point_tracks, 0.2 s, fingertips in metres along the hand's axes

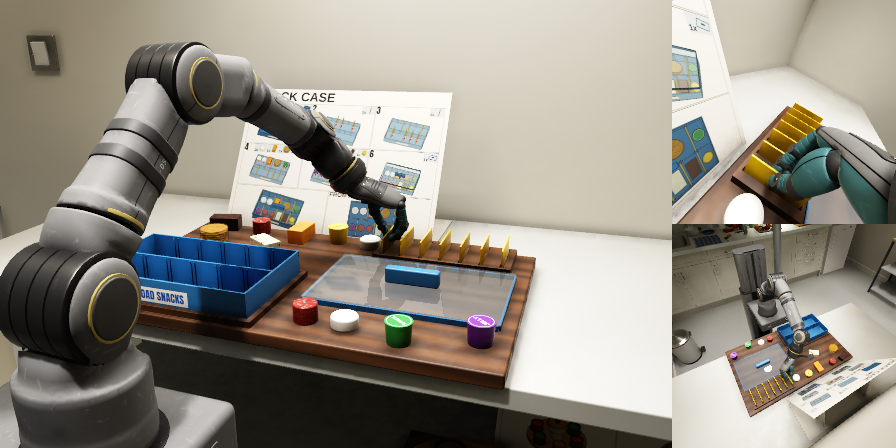R 90 14 1077, 15 79 59, 93 9 -36, 0, tips 13 35 104, 18 44 105, 4 44 106. Base. Camera 406, -2 -95 -31
0: (381.3, 171.2, 1.006)
1: (383.0, 230.7, 1.081)
2: (394.4, 231.9, 1.074)
3 thumb: (0.013, 0.035, 0.104)
4 index: (0.018, 0.044, 0.105)
5 middle: (0.004, 0.044, 0.106)
base: (0.000, 0.000, 0.000)

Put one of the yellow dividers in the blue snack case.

0: (376.7, 147.9, 0.994)
1: (378.7, 209.7, 1.068)
2: (390.3, 210.7, 1.061)
3 thumb: (0.015, 0.051, 0.097)
4 index: (0.016, 0.033, 0.101)
5 middle: (0.004, 0.038, 0.103)
